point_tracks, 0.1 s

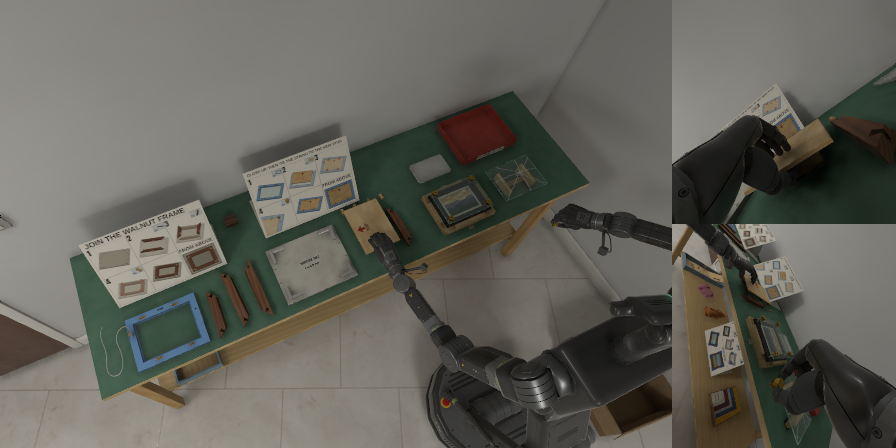R 805 -3 1714, -16 12 98, -91 -41 -10, 4, tips 16 33 124, 16 58 126, 6 45 63, -10 43 56, -22 42 51. L 173 67 1850, -32 -29 90, 27 88 38, 28, tips 15 -24 124, 21 -67 126, 4 -68 126, -12 -69 122, -28 -72 109. Base. Camera 1709, 1 -46 -89
0: (577.7, 217.9, 1.596)
1: (558.5, 223.5, 1.715)
2: (552.8, 220.8, 1.713)
3: (0.016, 0.033, 0.124)
4: (0.016, 0.058, 0.126)
5: (0.006, 0.045, 0.063)
6: (-0.010, 0.043, 0.056)
7: (-0.022, 0.042, 0.051)
10: (392.0, 250.6, 1.742)
11: (380.3, 245.3, 1.859)
12: (377.5, 234.8, 1.841)
13: (0.015, -0.024, 0.124)
14: (0.021, -0.067, 0.126)
15: (0.004, -0.068, 0.126)
16: (-0.012, -0.069, 0.122)
17: (-0.028, -0.072, 0.109)
base: (0.000, 0.000, 0.000)

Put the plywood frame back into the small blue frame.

0: (577.7, 217.9, 1.597)
1: (558.0, 223.3, 1.715)
2: (553.3, 221.0, 1.713)
3: (0.018, 0.047, 0.119)
4: (0.018, 0.044, 0.120)
10: (392.4, 251.6, 1.742)
11: (380.4, 245.3, 1.858)
12: (377.8, 235.7, 1.840)
13: (0.015, -0.023, 0.124)
14: (0.021, -0.060, 0.126)
15: (0.004, -0.062, 0.126)
16: (-0.012, -0.064, 0.122)
17: (-0.028, -0.067, 0.109)
